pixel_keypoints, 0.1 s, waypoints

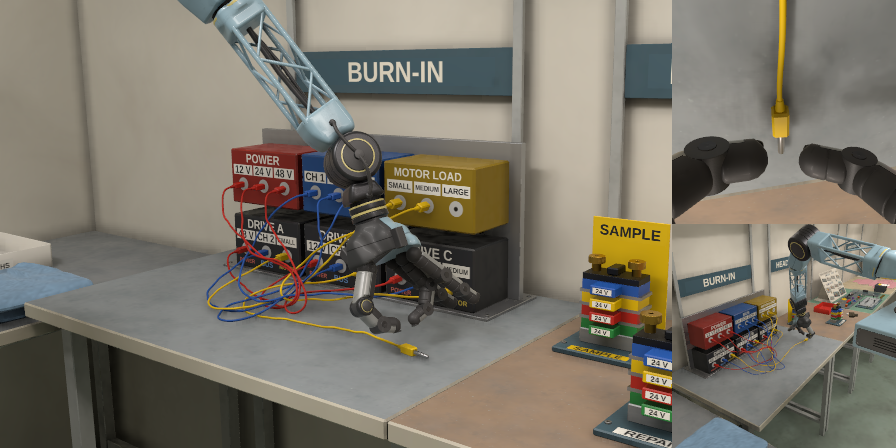R 110 162 1370, 30 95 -7, 81 -22 54, 20, tips 0 -23 158, 30 123 158, 0 20 160, -30 123 159. Camera 1330, -3 -98 -20

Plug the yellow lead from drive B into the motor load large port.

R544572504559685503579672506t500500500i500502499m500500500r500503498
